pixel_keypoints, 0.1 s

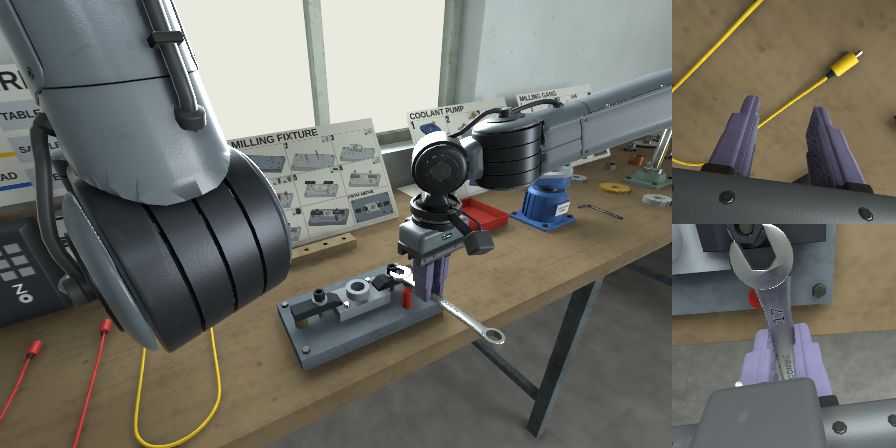R 151 104 506, 7 89 45, 86 -29 42, 18. L -279 89 537, 8 89 45, 44 -44 78, 40. Base. Camera 414, -7 -89 -46

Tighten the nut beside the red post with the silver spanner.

R592494509582594516592588501 L314481500 B500500500
